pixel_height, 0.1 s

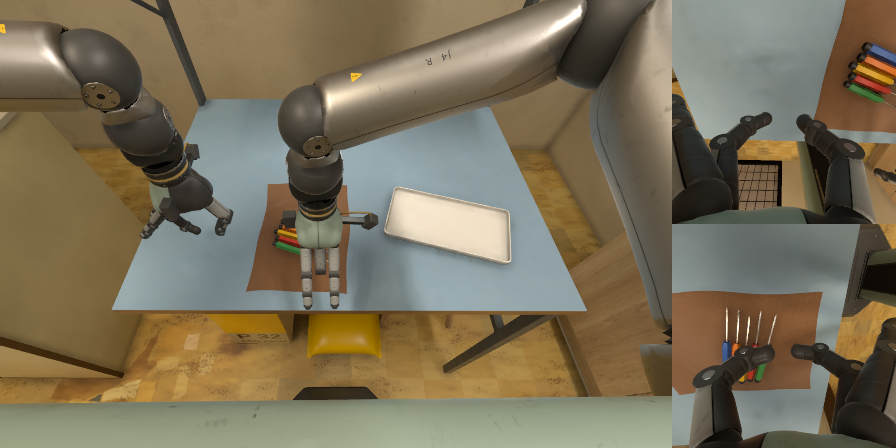R -27 520 288, 1 100 -3, 2 -3 -100, 16, tips 0 -19 129, 23 102 129, 0 15 131, -23 102 129. L -244 476 321, 1 100 0, 100 -1 -3, 28, tips 0 24 145, 23 -103 129, 0 -22 147, -23 -103 129. Base. Camera 577, 0 82 57, 100 0 0

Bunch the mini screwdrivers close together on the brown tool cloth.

R319253054499514500499t500500499i500500499m500500500r500501500 L205228100500500500501t500500500i500500500m500500499r500500500 B500500500
